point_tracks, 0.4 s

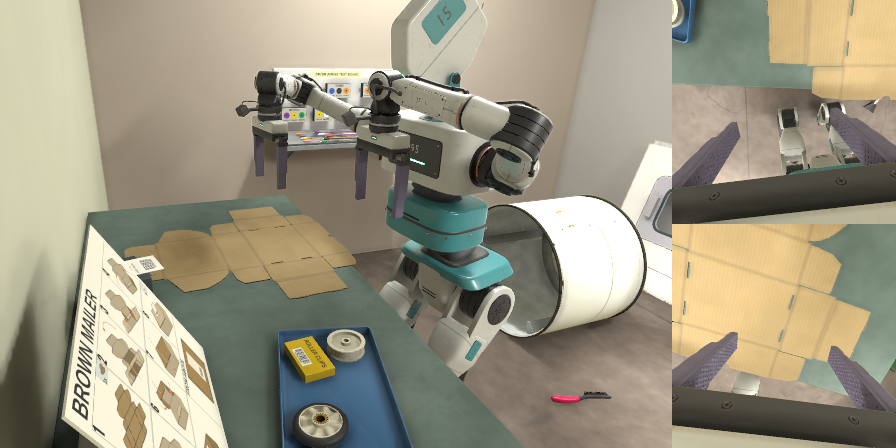R -186 -129 1385, -4 93 37, -54 -33 77, 128. L 96 -48 1120, -4 93 37, -54 -33 77, 128. Base. Camera 554, 4 -93 -37
0: (268.7, 134.8, 1.341)
1: (281.2, 184.2, 1.328)
2: (258.1, 170.7, 1.442)
10: (380.9, 150.1, 1.075)
11: (358.3, 192.7, 1.177)
12: (398.0, 212.0, 1.062)
base: (0.000, 0.000, 0.000)

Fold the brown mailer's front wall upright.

0: (268.5, 134.9, 1.340)
1: (281.0, 184.3, 1.327)
2: (257.9, 170.8, 1.441)
10: (381.4, 150.3, 1.074)
11: (358.7, 192.8, 1.176)
12: (398.4, 212.3, 1.062)
base: (0.004, 0.000, -0.109)
